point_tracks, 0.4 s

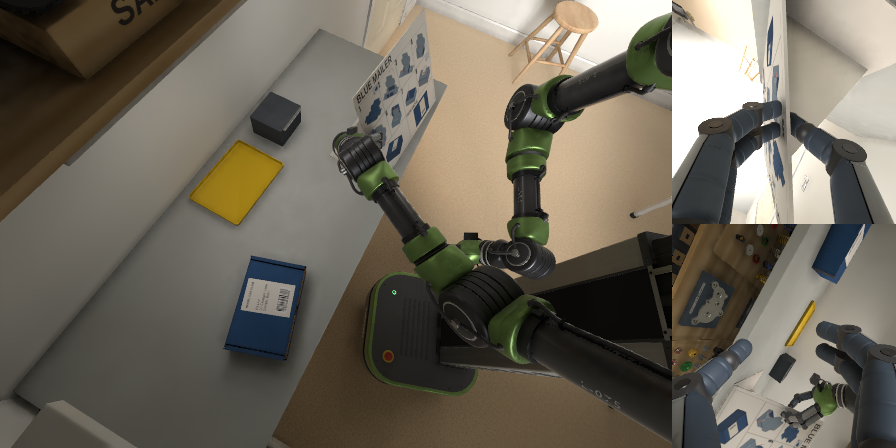R 216 66 778, -92 0 39, -39 7 -92, 60, tips 0 -39 146, 12 38 146, -12 38 147. L 92 -237 828, 46 -41 79, -89 -19 42, 0, tips 0 6 145, 12 -9 146, -12 -9 146. Base. Camera 1617, 9 -38 -92
0: (471.2, 250.6, 0.731)
1: (421.7, 246.6, 0.815)
2: (417.4, 251.2, 0.741)
3: (0.000, -0.039, 0.146)
4: (0.012, 0.038, 0.146)
5: (-0.012, 0.038, 0.147)
10: (350.5, 144.8, 0.733)
11: (365.7, 135.4, 0.832)
12: (372.6, 136.0, 0.823)
13: (0.000, 0.006, 0.145)
14: (0.012, -0.009, 0.146)
15: (-0.012, -0.009, 0.146)
base: (0.000, 0.000, 0.000)

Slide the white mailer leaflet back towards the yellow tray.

0: (471.3, 250.5, 0.731)
1: (421.8, 246.4, 0.815)
2: (417.4, 251.0, 0.741)
3: (0.000, -0.040, 0.146)
4: (0.012, 0.037, 0.147)
10: (336.2, 163.0, 0.710)
11: (353.8, 151.3, 0.809)
12: (360.8, 152.1, 0.800)
13: (0.000, -0.008, 0.137)
14: (0.012, 0.003, 0.141)
15: (-0.012, 0.003, 0.141)
